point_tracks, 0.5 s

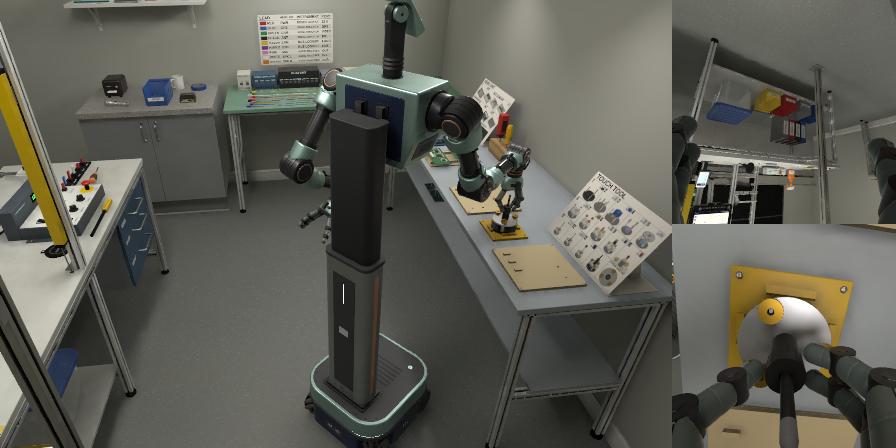R 696 -67 1954, 2 84 54, 95 -18 24, 30, tips 0 -24 145, 12 23 147, -12 23 147. L -94 32 1961, -59 81 -6, 63 41 -66, 126, tips 0 75 145, 12 -74 147, -12 -74 147. Base. Camera 1964, -1 -84 -54
0: (511.7, 180.1, 1.889)
1: (501.0, 207.4, 1.948)
2: (511.7, 205.3, 1.960)
3: (0.000, -0.024, 0.145)
4: (0.012, 0.023, 0.147)
5: (-0.012, 0.023, 0.147)
10: (329.2, 207.2, 1.968)
11: (322.9, 238.7, 1.913)
12: (301.4, 223.6, 2.009)
13: (0.000, 0.075, 0.145)
14: (0.012, -0.074, 0.147)
15: (-0.012, -0.074, 0.147)
base: (0.000, 0.000, 0.000)

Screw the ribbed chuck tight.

0: (511.9, 180.3, 1.888)
1: (507.9, 209.7, 1.932)
2: (505.4, 203.3, 1.974)
3: (0.000, -0.025, 0.145)
4: (0.012, 0.023, 0.146)
